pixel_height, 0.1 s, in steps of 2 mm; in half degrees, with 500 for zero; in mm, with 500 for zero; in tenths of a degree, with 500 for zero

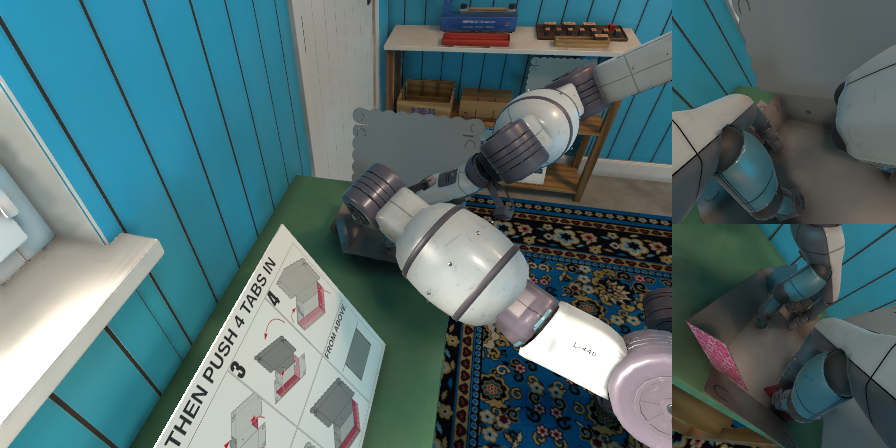R 177 614 658, 12 96 27, -94 3 33, 0, tips 23 49 152, 25 64 155, 9 56 79. L 45 630 653, 20 97 10, 44 0 -90, 41, tips 24 -16 153, 21 -101 155, 9 -54 93. Base. Camera 1391, -5 68 74, 100 8 0

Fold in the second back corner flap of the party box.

R436229375499499499500t502526489i505473488m500499501 L378237372500500499497t499498500i500502501m500500500 B500500500
